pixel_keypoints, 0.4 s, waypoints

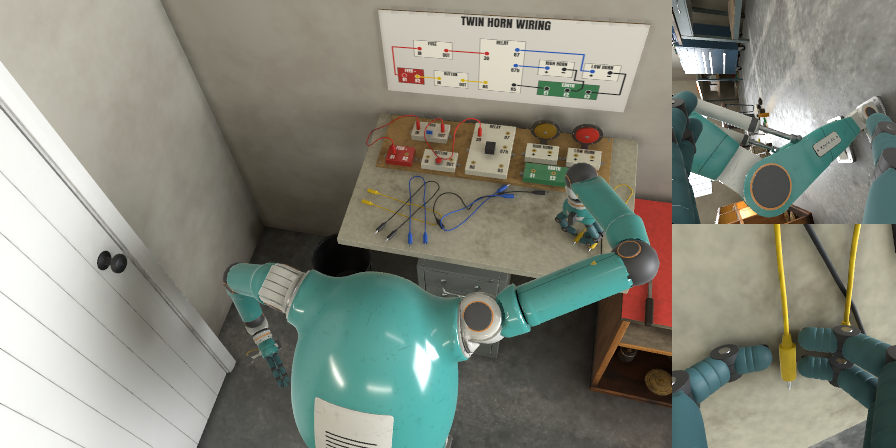R 652 34 1661, 26 62 73, 70 40 -59, 17, tips 0 -17 128, 12 18 131, -12 17 131. L -166 510 1996, 46 86 -22, -5 27 96, 126, tips 0 75 145, 12 -74 147, -12 -74 147. Base. Camera 2340, -16 -56 -82

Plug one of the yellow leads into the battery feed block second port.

R741476501736515499745522502t500504502i500493500m500496500 L432684500 B500500500
